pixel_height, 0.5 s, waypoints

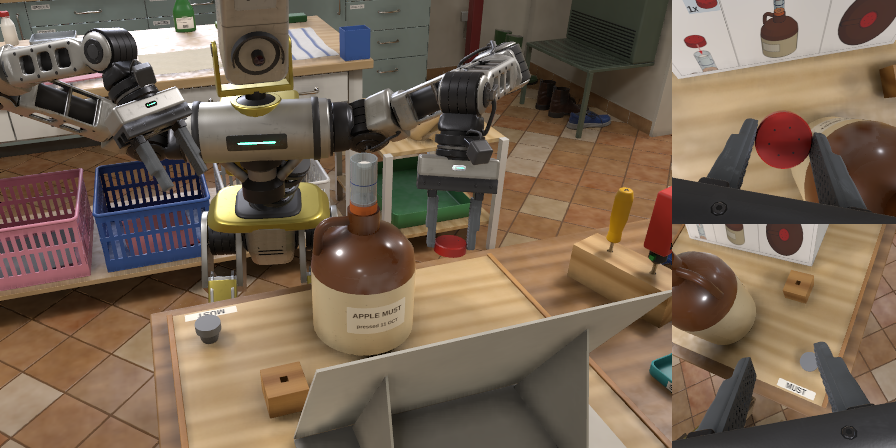R -235 405 840, 48 79 -39, -65 3 -76, 52. L 159 487 776, -7 93 -36, -99 -3 11, 46. Base. Camera 700, -1 51 86, 100 2 0

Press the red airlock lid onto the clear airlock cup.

R181173295 L423158320504497499489 B500500500
